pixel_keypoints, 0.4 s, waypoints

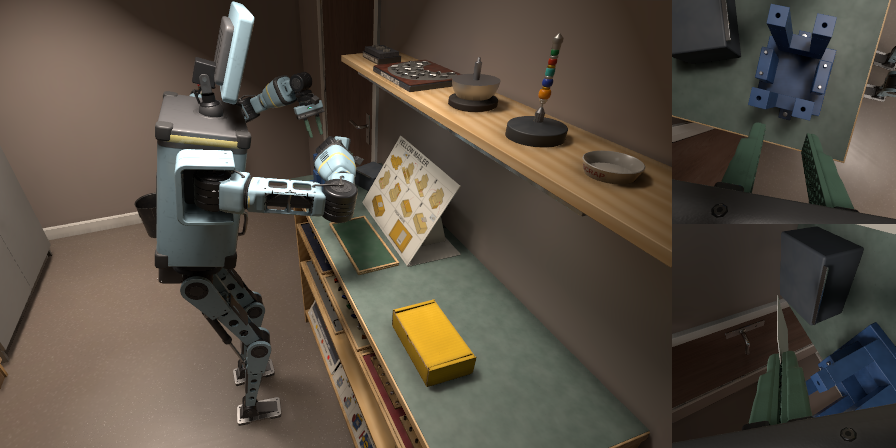R 51 -261 1582, 35 -6 94, -15 98 12, 0. L -84 -377 1717, 26 90 36, -93 34 -17, 34. Base. Camera 848, -3 -83 -55

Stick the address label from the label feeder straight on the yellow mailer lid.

R501389498512394499511398498 L471320500 B500500500
